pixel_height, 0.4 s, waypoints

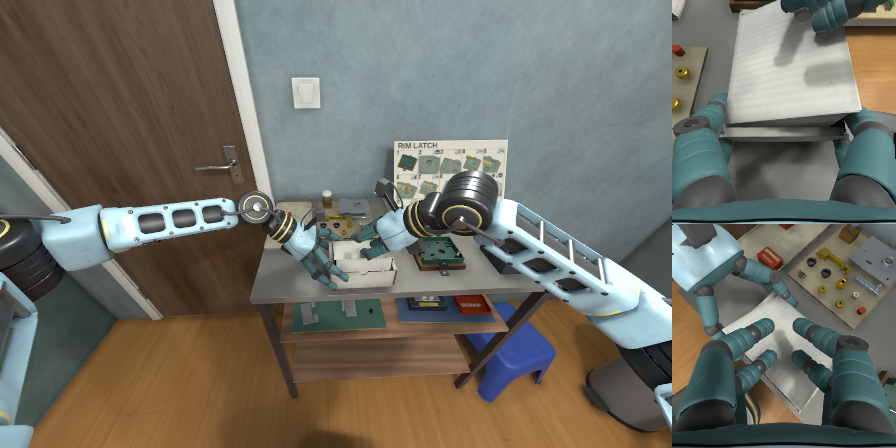R 64 319 362, -50 72 48, 69 0 73, 16, tips 19 -16 131, 19 16 131, -19 16 131, -19 -15 131. L 0 391 370, 74 67 2, 4 -1 -100, 100, tips 18 58 133, 19 -58 133, -19 -59 132, -19 60 133. Base. Camera 429, 0 61 80, 100 0 0

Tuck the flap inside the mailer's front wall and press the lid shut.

R365244098500500500500t500500500i500500500m500500500r500500500 L335260038500500500485t500493501i499512502m500516503r500483503
